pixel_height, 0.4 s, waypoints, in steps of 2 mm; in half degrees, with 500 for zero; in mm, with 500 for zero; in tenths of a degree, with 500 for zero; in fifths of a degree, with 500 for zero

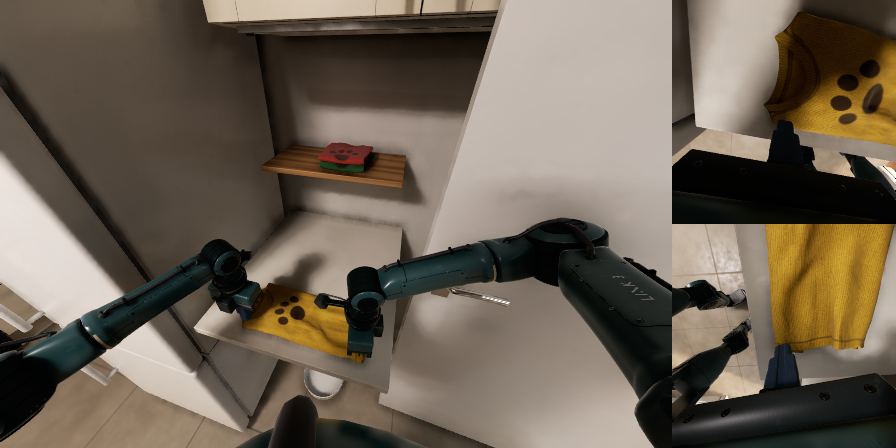R 49 536 258, -1 100 0, 11 0 99, 0. L -234 539 338, 1 100 0, 96 -1 -29, 0. Base. Head -8 36. Camera 1445, 0 59 81, 100 0 0

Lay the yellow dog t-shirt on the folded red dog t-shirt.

R356338458500493500500 L246313457 B500500500
